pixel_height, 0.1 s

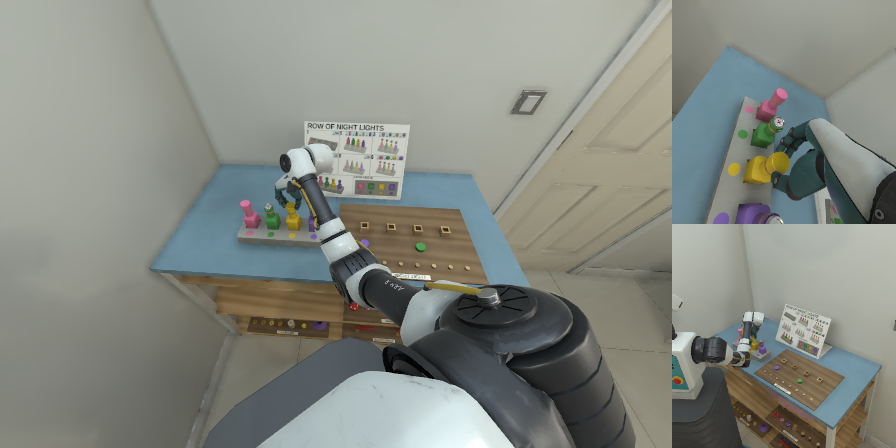R -152 531 543, 0 100 -1, -91 1 42, 26, tips 15 26 124, 24 68 126, 7 67 125, -10 40 60, -21 40 54. Base. Head -32 49. Camera 680, 0 76 65, 100 0 0

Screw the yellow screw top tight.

R290204148501558500485t502516496i499490497m499493498r500501497l500501498 B500500500
